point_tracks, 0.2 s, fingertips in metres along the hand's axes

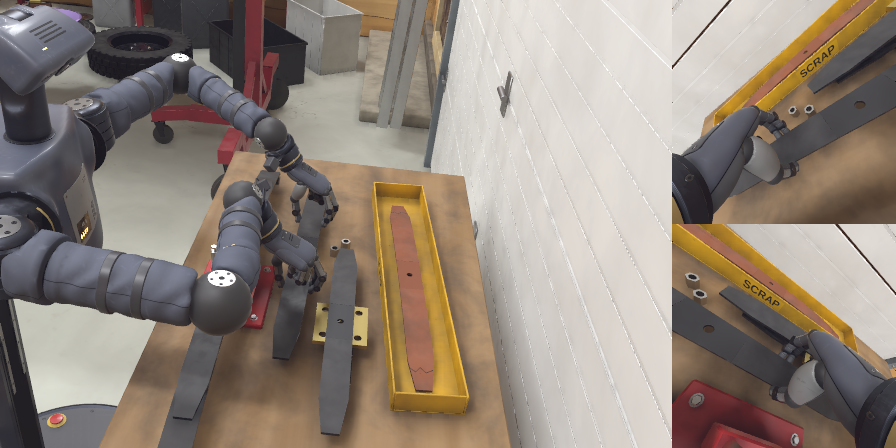R -79 120 1377, -6 83 56, 99 11 -4, 44, tips 15 17 125, 23 76 126, 6 76 125, -10 41 57, -22 41 52. L -56 -12 1589, -7 86 50, -99 -11 4, 44, tips 15 -17 124, 24 -76 125, 6 -76 125, -10 -41 57, -22 -41 51. Base. Camera 892, 8 -84 -53
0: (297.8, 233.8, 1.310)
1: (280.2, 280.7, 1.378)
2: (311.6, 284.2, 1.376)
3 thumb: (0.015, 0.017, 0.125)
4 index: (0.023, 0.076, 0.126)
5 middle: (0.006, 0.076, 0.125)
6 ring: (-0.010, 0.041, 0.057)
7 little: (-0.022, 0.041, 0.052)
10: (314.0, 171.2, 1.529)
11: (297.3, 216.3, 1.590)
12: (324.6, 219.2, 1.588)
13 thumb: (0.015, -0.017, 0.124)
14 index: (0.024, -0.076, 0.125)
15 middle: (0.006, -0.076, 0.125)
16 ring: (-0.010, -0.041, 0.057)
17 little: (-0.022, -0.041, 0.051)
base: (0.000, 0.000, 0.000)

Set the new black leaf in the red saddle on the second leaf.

0: (297.8, 230.1, 1.305)
1: (283.8, 277.8, 1.373)
2: (308.1, 280.5, 1.371)
3 thumb: (0.018, 0.050, 0.115)
4 index: (0.022, 0.058, 0.122)
5 middle: (0.006, 0.058, 0.119)
6 ring: (-0.010, 0.042, 0.056)
7 little: (-0.022, 0.042, 0.051)
10: (314.1, 167.9, 1.524)
11: (300.5, 213.6, 1.585)
12: (321.6, 215.8, 1.583)
13 thumb: (0.018, -0.050, 0.114)
14 index: (0.022, -0.058, 0.121)
15 middle: (0.006, -0.059, 0.119)
16 ring: (-0.010, -0.043, 0.056)
17 little: (-0.022, -0.042, 0.051)
